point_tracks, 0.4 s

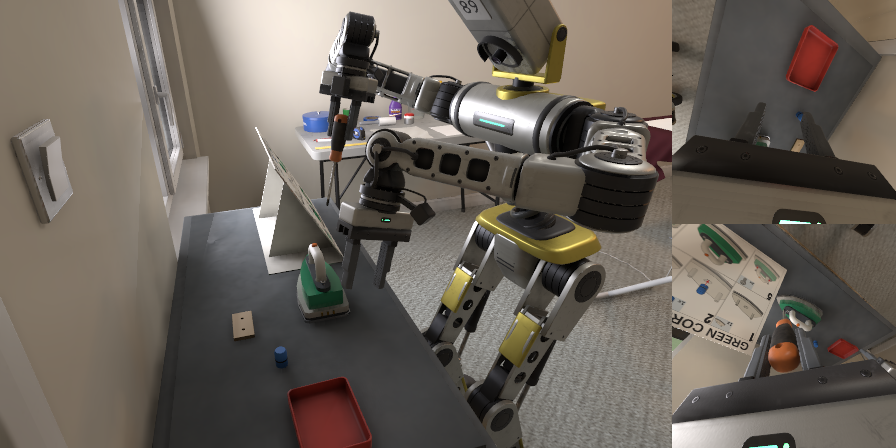R 9 -197 958, -17 94 29, 86 29 -43, 33. L 45 90 711, -18 96 20, -87 -6 -50, 50. Base. Camera 574, -4 -90 -43
0: (349.4, 74.4, 0.924)
1: (329.0, 129.5, 0.970)
2: (349.9, 134.4, 0.947)
10: (378.0, 206.6, 0.687)
11: (344.2, 279.1, 0.693)
12: (380.5, 279.0, 0.728)
base: (0.000, 0.000, 0.000)

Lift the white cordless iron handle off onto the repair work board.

0: (373.6, 58.3, 0.944)
1: (352.8, 112.6, 0.971)
2: (361.0, 114.9, 0.964)
10: (365.0, 201.7, 0.707)
11: (340.4, 275.9, 0.707)
12: (368.8, 270.0, 0.757)
